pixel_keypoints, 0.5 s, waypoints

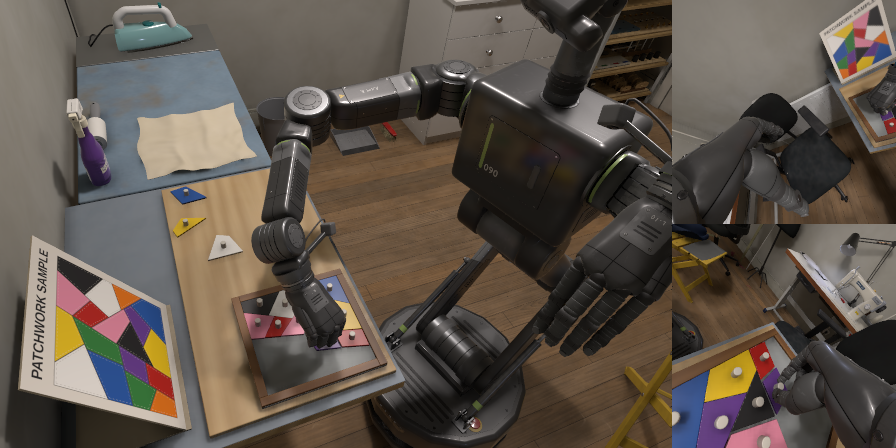R -21 214 887, -4 71 71, 70 52 -48, 1, tips 15 34 125, 16 56 126, 7 44 67, -10 41 59, -21 41 54. L 272 89 528, -5 71 70, 80 -40 45, 96, tips 15 12 123, 21 -106 124, 4 -106 125, -13 -107 122, -28 -104 102. Camera 819, 5 -71 -71

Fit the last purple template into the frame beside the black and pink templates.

R491608504486659502492668505t500500500i500500500m500500500r500500500l500500500 L789505500
